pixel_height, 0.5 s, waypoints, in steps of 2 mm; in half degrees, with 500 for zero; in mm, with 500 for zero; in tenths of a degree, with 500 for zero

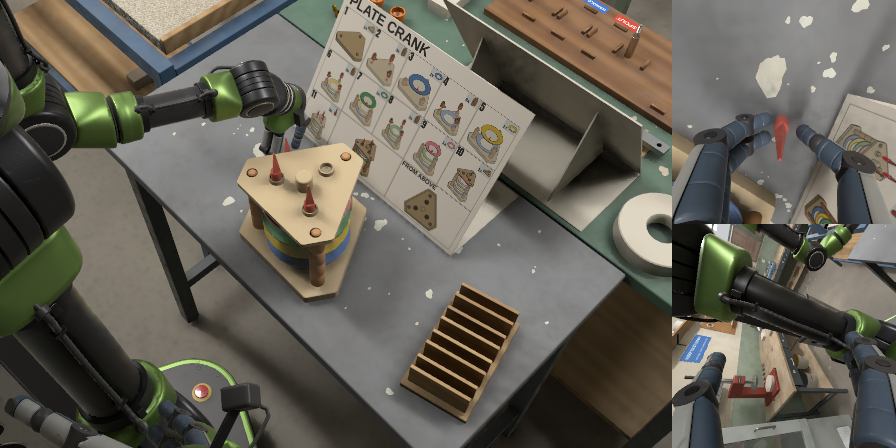R -189 599 203, -76 32 57, 51 83 21, 126, tips 0 -75 146, 12 74 147, -12 74 147. L -93 1139 918, 0 100 -1, 62 0 78, 26, tips 0 22 145, 12 -21 146, -12 -21 146. Base. Camera 2019, 0 84 55, 100 0 0

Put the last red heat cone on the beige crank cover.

R103418710 L287151436500500500492t500495500i500504500m500504500 B500500500
